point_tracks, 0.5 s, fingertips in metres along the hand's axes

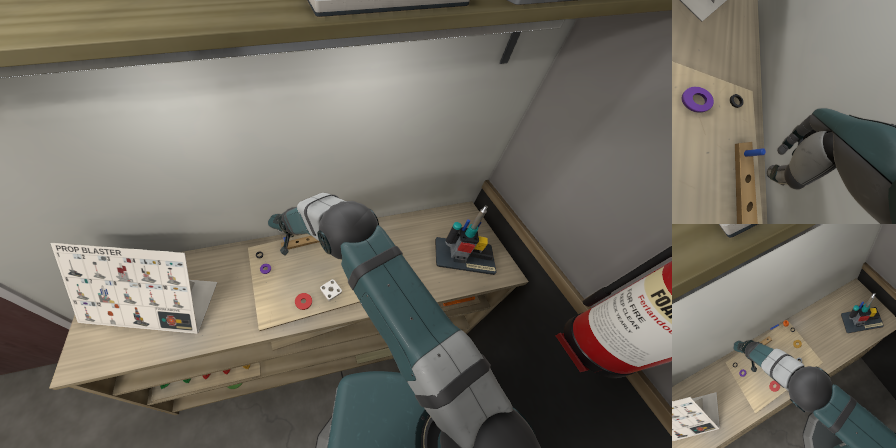R -175 29 1038, 20 36 91, -83 -43 35, 11, tips 15 28 124, 16 65 125, 6 43 74. Base. Head 11 51. Camera 927, 0 -63 -78
0: (272.6, 218.6, 0.928)
1: (289.3, 233.1, 1.032)
2: (282.6, 229.4, 1.043)
3 thumb: (0.015, 0.028, 0.124)
4 index: (0.016, 0.065, 0.125)
5 middle: (0.006, 0.043, 0.074)
base: (0.000, 0.000, 0.000)
head: (0.189, 0.895)

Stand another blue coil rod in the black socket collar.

0: (269.1, 219.5, 0.929)
1: (285.9, 233.6, 1.034)
2: (279.2, 229.9, 1.044)
3 thumb: (0.015, 0.029, 0.124)
4 index: (0.015, 0.065, 0.125)
5 middle: (0.006, 0.042, 0.073)
